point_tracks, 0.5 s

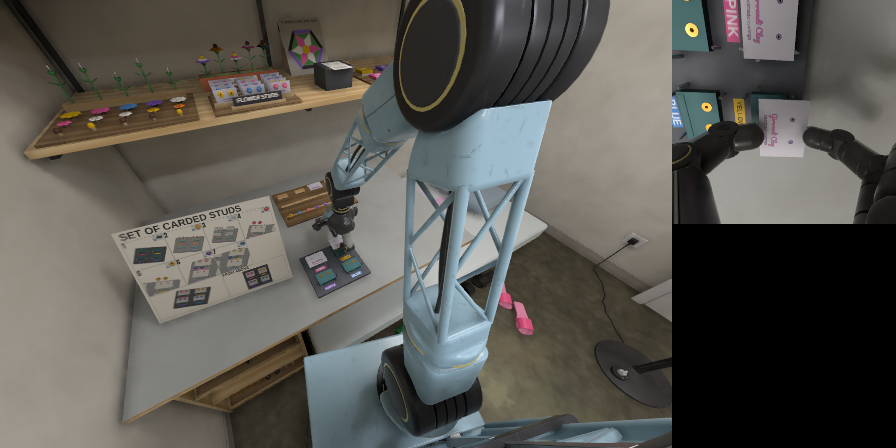R 10 65 853, -3 65 76, -47 -68 56, 38, tips 0 -32 158, 30 122 159, 0 29 160, -30 122 159. Base. Camera 1496, 0 -69 -72
0: (339.1, 219.1, 0.762)
1: (341.4, 245.6, 0.837)
2: (334.2, 234.7, 0.870)
3: (0.000, -0.032, 0.158)
4: (0.030, 0.122, 0.159)
5: (0.000, 0.029, 0.160)
6: (-0.030, 0.122, 0.159)
base: (0.000, 0.000, 0.000)

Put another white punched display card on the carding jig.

0: (341.1, 224.5, 0.763)
1: (343.4, 250.5, 0.837)
2: (336.1, 239.5, 0.870)
4: (0.030, 0.121, 0.159)
6: (-0.030, 0.122, 0.160)
